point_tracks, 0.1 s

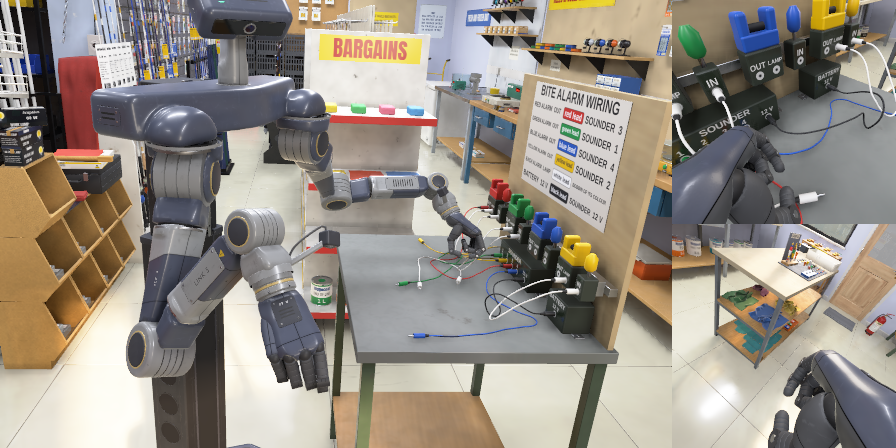R -27 227 790, 20 89 40, 32 33 -89, 8, tips 17 30 106, 18 63 108, 7 44 74, -10 40 66, -21 39 60. L 366 101 1569, -17 97 -16, -97 -14 20, 9, tips 17 -30 106, 18 -64 108, 7 -43 74, -10 -40 66, -21 -39 59. Base. Camera 661, 5 -94 -33
0: (297.0, 312.0, 0.742)
1: (313.3, 375.6, 0.802)
2: (319.0, 387.1, 0.777)
3: (0.017, 0.030, 0.106)
4: (0.018, 0.063, 0.108)
5: (0.007, 0.044, 0.074)
6: (-0.010, 0.040, 0.066)
7: (-0.021, 0.039, 0.060)
10: (469.0, 217.6, 1.589)
11: (458.4, 257.7, 1.572)
12: (468.6, 259.2, 1.566)
13: (0.017, -0.030, 0.106)
14: (0.018, -0.064, 0.108)
15: (0.007, -0.043, 0.074)
16: (-0.010, -0.040, 0.066)
17: (-0.021, -0.039, 0.059)
base: (0.000, 0.000, 0.000)

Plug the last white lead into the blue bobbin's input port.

0: (296.8, 312.0, 0.742)
1: (313.2, 375.6, 0.802)
2: (318.9, 387.1, 0.777)
3: (0.017, 0.031, 0.106)
5: (0.007, 0.043, 0.073)
7: (-0.021, 0.039, 0.059)
10: (468.3, 221.9, 1.599)
11: (456.5, 261.5, 1.585)
12: (466.6, 263.1, 1.577)
13: (0.018, -0.030, 0.106)
14: (0.017, -0.064, 0.108)
15: (0.007, -0.044, 0.073)
17: (-0.021, -0.040, 0.059)
